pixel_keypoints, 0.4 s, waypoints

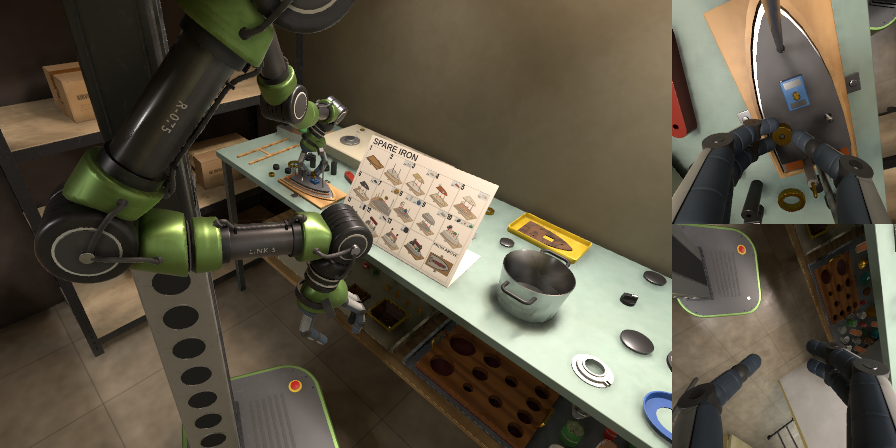R 3 205 782, 25 72 65, 90 -41 11, 49, tips 0 -34 146, 12 32 147, -12 32 147. L -84 -192 1486, -3 81 59, -95 16 -27, 14, tips 0 17 144, 12 -14 146, -12 -15 145. Base. Camera 775, 4 -81 -59

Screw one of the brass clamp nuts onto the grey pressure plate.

R484600500484670500518644500t500500500i500500500m500500500 L476375499472423494481418505t500502500i500500500m500499500 B500500500
